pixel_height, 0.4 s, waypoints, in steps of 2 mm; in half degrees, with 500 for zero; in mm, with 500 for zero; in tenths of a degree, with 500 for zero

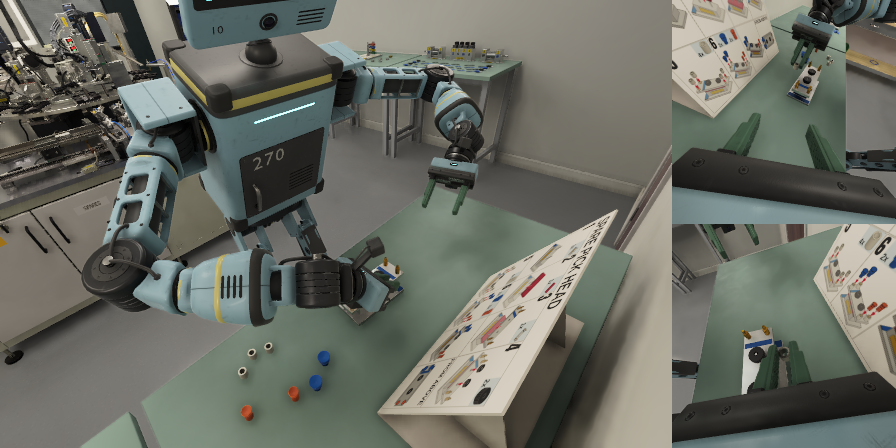R 66 490 439, 61 61 51, 65 0 -76, 15. L 219 450 643, -46 50 -73, -85 0 53, 64. Base. Camera 1424, -5 60 80, 100 9 0

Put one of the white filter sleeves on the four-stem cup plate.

R383264475500500500496 L439205487
